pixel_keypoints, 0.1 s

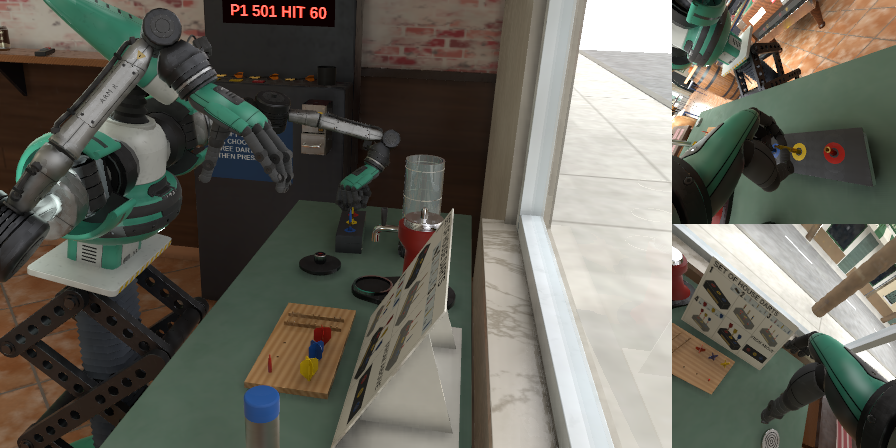R -131 -67 893, -2 93 36, 99 8 -14, 96, tips 15 -12 123, 21 106 124, 4 106 125, -13 107 122, -28 104 102. L 45 -31 1715, 0 96 28, 91 -12 40, 0, tips 18 -36 106, 20 -54 107, 7 -45 63, -10 -43 56, -22 -41 51. Base. Camera 669, 2 -93 -36

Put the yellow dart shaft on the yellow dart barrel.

R406304501t500500500 L515419500519481503513483499t500501500i499498500m500500501r500500500l501500501 B500500500
